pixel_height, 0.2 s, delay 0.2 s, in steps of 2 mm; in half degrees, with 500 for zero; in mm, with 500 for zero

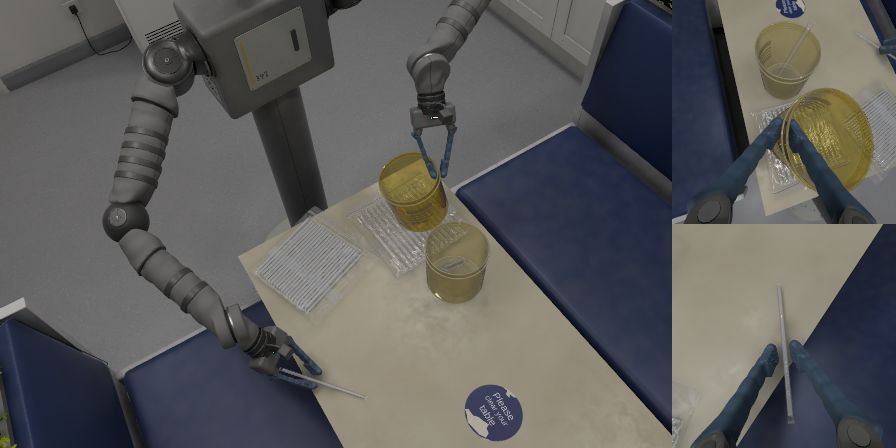R -227 1324 483, 57 80 -19, -31 0 -95, 18. L 102 1132 908, 5 84 -54, -100 0 -9, 4. Camera 2092, -11 82 56, 99 13 0

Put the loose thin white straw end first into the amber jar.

R294370388500504500500 L437171480500500500499
